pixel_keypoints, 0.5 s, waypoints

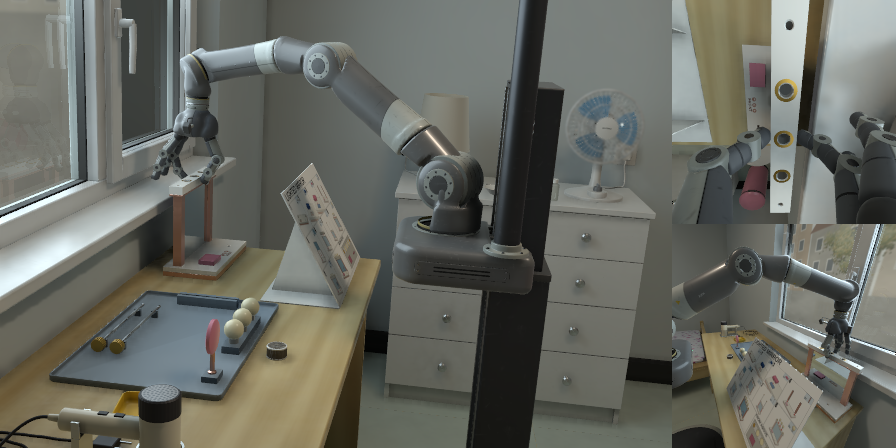R -374 -130 2110, -9 96 25, -98 -13 13, 33, tips 0 -30 175, 30 94 176, 0 26 178, -30 94 176. Base. Camera 653, 5 -97 -25

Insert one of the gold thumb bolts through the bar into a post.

R361341496371411496346407497t500493500i500527484m500508500r500529482 B500500500
